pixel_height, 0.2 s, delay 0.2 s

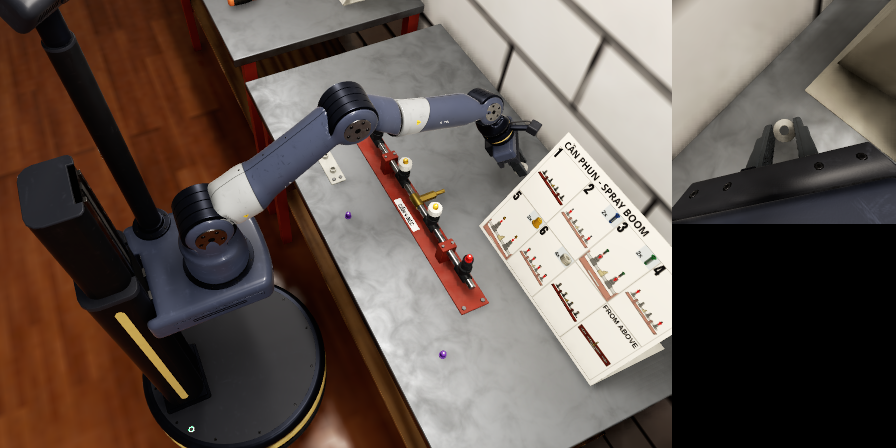R 450 1067 860, 58 81 -8, -14 0 -99, 29. Base. Camera 1130, 0 84 54, 100 0 0

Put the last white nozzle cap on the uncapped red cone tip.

R508162127500510501488 B500500500
